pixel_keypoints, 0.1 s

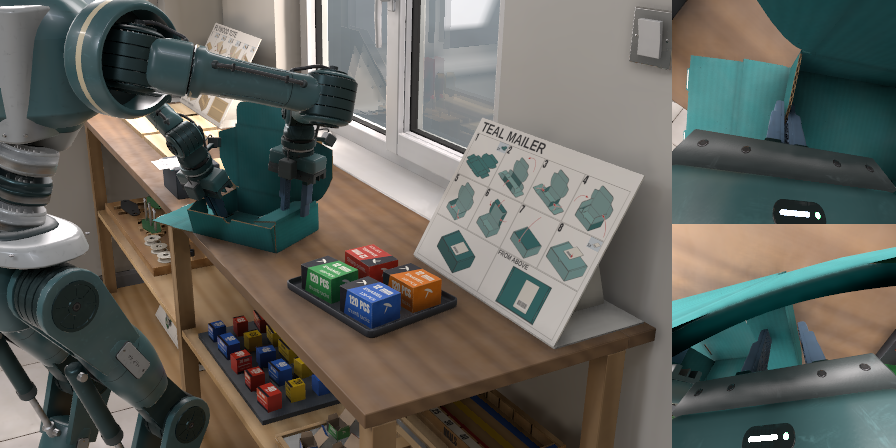R -85 -35 1755, -7 91 42, 84 28 -46, 38. L -258 -26 1887, 26 71 65, 81 21 -55, 2. Base. Camera 669, -1 -93 -36

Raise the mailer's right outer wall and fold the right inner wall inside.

R465394501447468503472482502 L365422502388484503382482501 B500500501
